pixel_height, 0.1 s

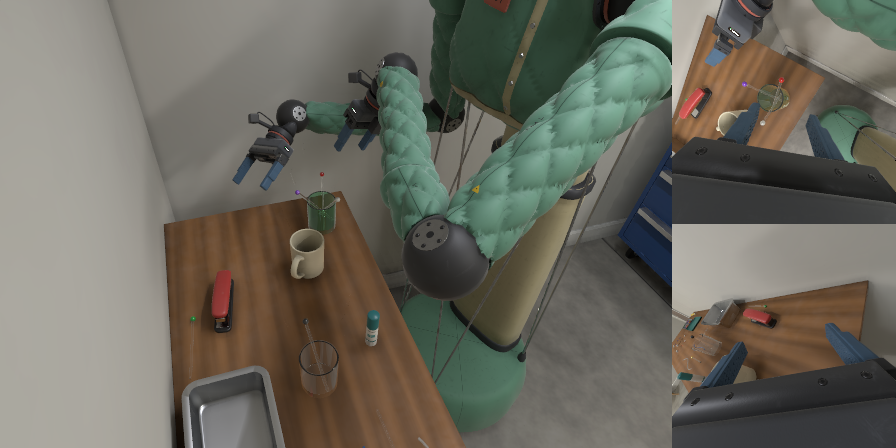R -207 742 936, -48 43 -77, -69 35 63, 110. L 42 646 958, -43 90 8, 78 32 54, 66. Camera 852, 0 69 73, 100 -1 0

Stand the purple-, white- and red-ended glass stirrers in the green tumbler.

done
